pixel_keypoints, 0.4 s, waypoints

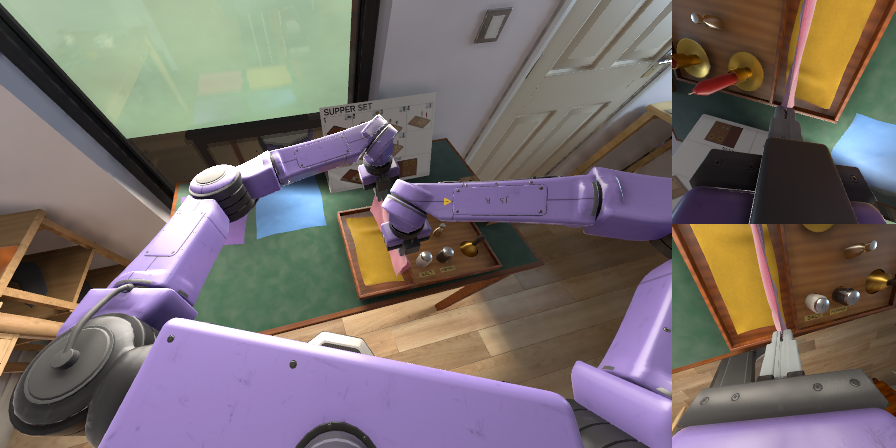R 172 64 576, 20 48 85, 96 -28 -7, 2. L 132 -86 667, 21 48 85, -96 29 7, 2. Base. Head 10 58. Camera 688, 0 -53 -85

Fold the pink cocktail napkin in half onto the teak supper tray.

R577508538569540532580536529 L550421535547462530557457527 B500500500 E500500
